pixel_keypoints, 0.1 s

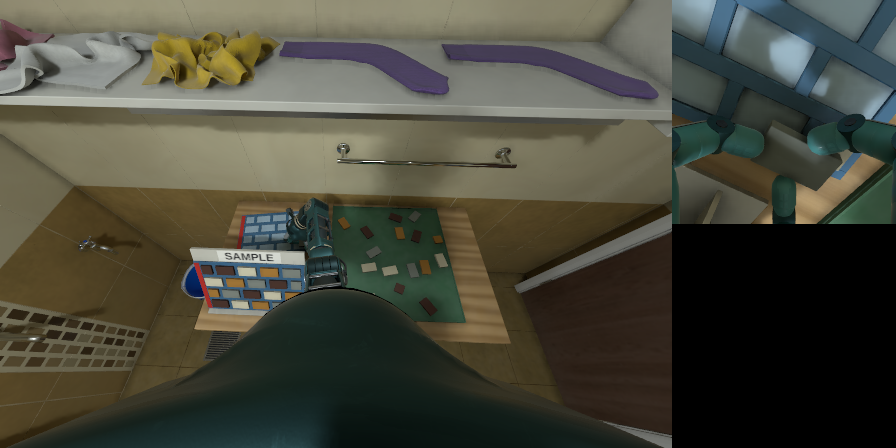R -134 80 929, 0 54 84, 100 -3 1, 36, tips 0 -25 135, 24 14 137, -24 14 137. Base. Head 0 57. Camera 863, 0 -54 -84

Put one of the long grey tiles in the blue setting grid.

R457505505456528504467527506t500503498i487495493m513495493 B500500500 E501500
